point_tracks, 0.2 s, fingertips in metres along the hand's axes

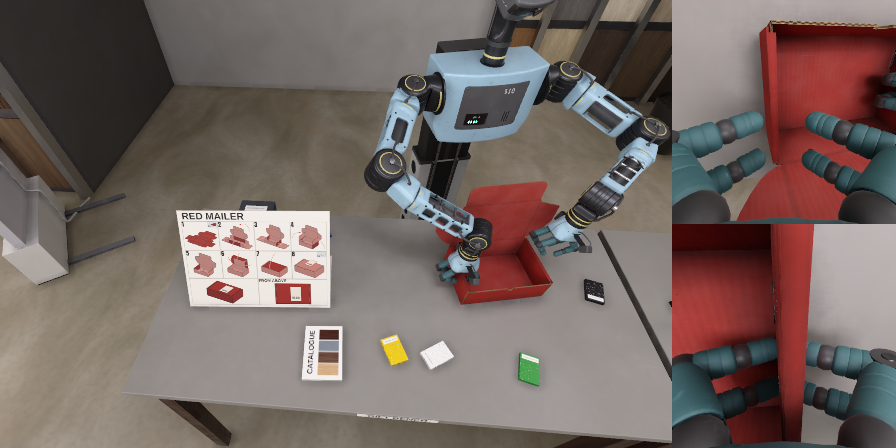R 368 174 1137, -7 66 75, -99 3 -11, 3, tips 19 -10 105, 19 9 103, -19 10 103, -19 -9 106. L 611 81 1071, -23 66 72, -97 -8 -24, 30, tips 19 23 109, 19 -23 109, -19 -23 109, -19 23 109. Base. Camera 986, -1 -66 -75
0: (465.4, 255.7, 1.047)
1: (456.0, 278.4, 1.138)
2: (449.1, 278.7, 1.135)
3 thumb: (0.019, -0.010, 0.105)
4 index: (0.019, 0.009, 0.103)
5 middle: (-0.019, 0.010, 0.103)
6 ring: (-0.019, -0.009, 0.106)
10: (570.5, 223.8, 0.985)
11: (535.1, 250.0, 1.065)
12: (549.2, 251.0, 1.077)
13 thumb: (0.019, 0.023, 0.109)
14 index: (0.019, -0.023, 0.109)
15 middle: (-0.019, -0.023, 0.109)
16 ring: (-0.019, 0.023, 0.109)
base: (0.000, 0.000, 0.000)

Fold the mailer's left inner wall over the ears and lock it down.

0: (465.4, 256.9, 1.052)
1: (455.3, 279.3, 1.143)
2: (449.2, 279.6, 1.141)
3 thumb: (0.019, -0.001, 0.099)
4 index: (0.019, -0.003, 0.095)
5 middle: (-0.019, -0.002, 0.095)
6 ring: (-0.019, 0.006, 0.094)
10: (570.9, 224.6, 0.984)
11: (535.4, 250.7, 1.064)
12: (549.4, 251.7, 1.076)
16 ring: (-0.019, 0.023, 0.108)
